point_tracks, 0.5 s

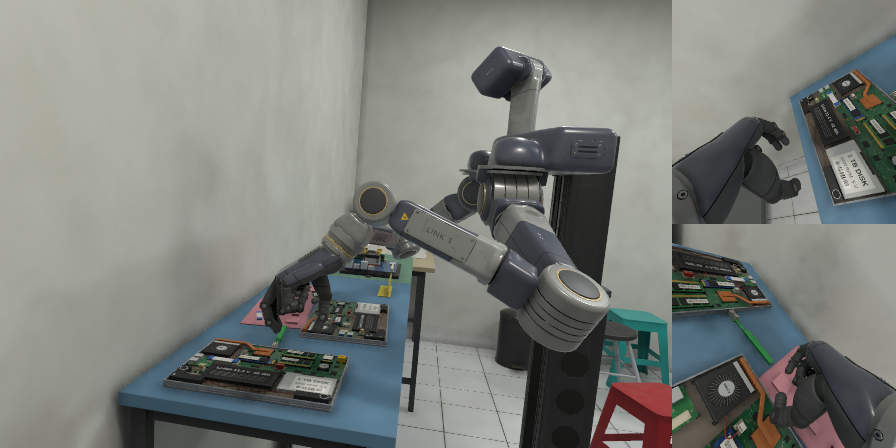R -81 213 1189, -9 99 5, -94 -7 -33, 17, tips 17 24 106, 17 69 108, 6 43 74, -10 40 66, -21 39 59. L -63 165 751, -6 99 11, 100 6 3, 52, tips 15 -13 124, 24 -80 125, 7 -80 125, -10 -40 66, -22 -39 60. Base. Camera 404, 7 -99 -11
0: (308.0, 259.0, 1.182)
1: (310.8, 304.5, 1.195)
2: (297.1, 304.4, 1.183)
3: (0.017, 0.024, 0.106)
4: (0.017, 0.069, 0.108)
5: (0.006, 0.043, 0.074)
6: (-0.010, 0.040, 0.066)
7: (-0.021, 0.039, 0.059)
10: (300.8, 251.4, 0.738)
11: (318.4, 324.2, 0.752)
12: (275.0, 321.8, 0.750)
13: (0.015, -0.013, 0.124)
14: (0.024, -0.080, 0.125)
15: (0.007, -0.080, 0.125)
16: (-0.010, -0.040, 0.066)
17: (-0.022, -0.039, 0.060)
base: (0.000, 0.000, 0.000)

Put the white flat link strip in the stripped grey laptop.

0: (265.1, 259.7, 1.215)
1: (268.6, 303.1, 1.235)
2: (256.1, 303.0, 1.227)
3: (0.017, 0.026, 0.106)
4: (0.017, 0.066, 0.108)
5: (0.006, 0.043, 0.075)
6: (-0.010, 0.041, 0.066)
7: (-0.021, 0.039, 0.060)
10: (300.7, 251.6, 0.738)
11: (318.4, 324.4, 0.753)
12: (274.8, 322.0, 0.750)
17: (-0.021, -0.039, 0.060)
